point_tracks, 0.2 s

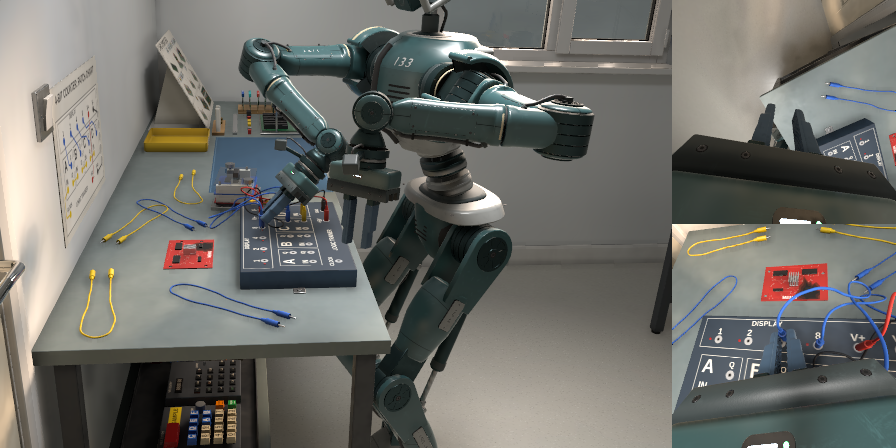R -151 -18 1528, -69 72 1, -37 -36 86, 9. L 35 24 1168, -11 97 23, -84 -22 50, 26. Base. Camera 628, 4 -93 -36
0: (303.5, 174.4, 1.527)
1: (266.9, 217.3, 1.516)
2: (263.1, 212.4, 1.541)
10: (364.9, 165.4, 1.140)
11: (344.3, 234.2, 1.179)
12: (368.0, 240.5, 1.157)
base: (0.000, 0.000, 0.000)

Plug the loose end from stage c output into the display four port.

0: (304.6, 176.4, 1.521)
1: (267.5, 218.8, 1.513)
2: (264.8, 215.5, 1.530)
